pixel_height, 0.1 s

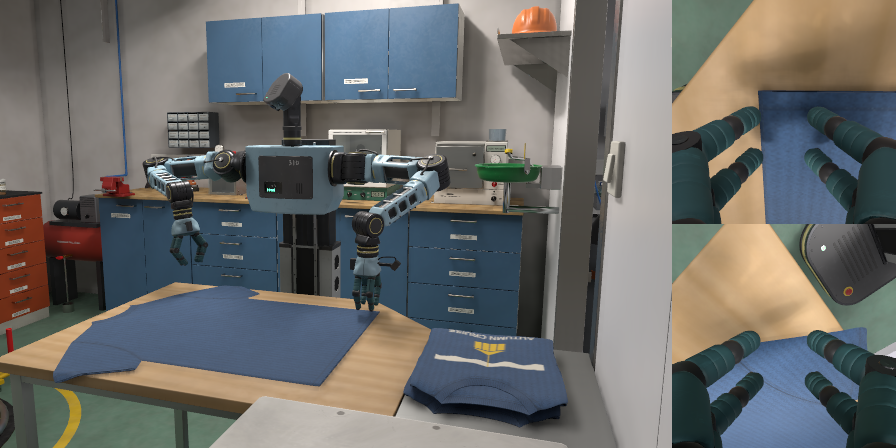R -466 397 1757, 16 98 -11, 83 -8 55, 33, tips 19 -25 131, 19 25 131, -19 25 131, -19 -25 131. L 87 462 1499, 0 100 0, -31 0 -95, 33, tips 19 25 131, 19 -25 131, -19 -25 131, -19 25 131. Base. Camera 493, 0 16 99, 100 0 0

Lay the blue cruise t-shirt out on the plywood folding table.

R209260095499477493501t500500500i500501500m500501500r500499500 L366302031500500500501t500500500i500500500m500500500r500500500 B500500500
